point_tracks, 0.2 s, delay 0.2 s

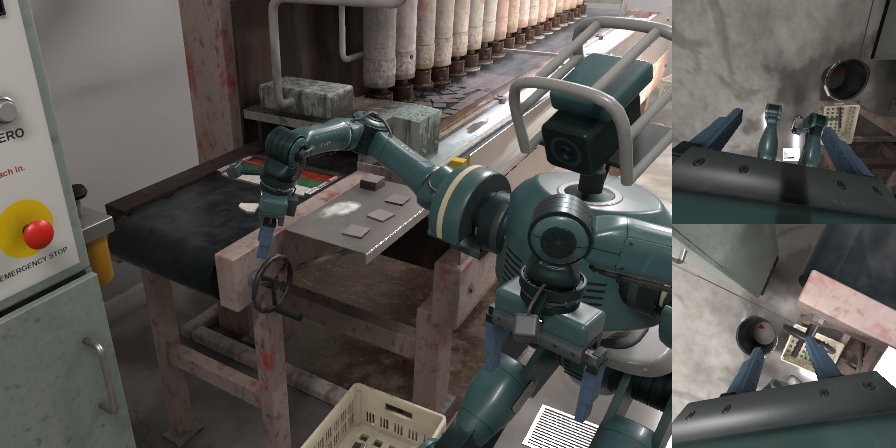R -144 39 1209, -25 87 42, -8 -46 89, 58. L 241 192 735, 2 90 44, -68 -31 66, 110. Base. Camera 1433, -2 -90 -44
0: (274.9, 188.5, 1.158)
1: (261.7, 252.7, 1.174)
2: (262.8, 233.5, 1.244)
10: (548.4, 298.6, 0.682)
11: (489.0, 357.8, 0.778)
12: (586.5, 410.3, 0.692)
base: (0.000, 0.000, 0.000)

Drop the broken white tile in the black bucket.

0: (271.0, 170.6, 1.244)
1: (256.6, 230.0, 1.261)
2: (260.1, 213.3, 1.331)
10: (548.3, 298.7, 0.682)
11: (489.1, 357.9, 0.778)
12: (586.6, 410.4, 0.692)
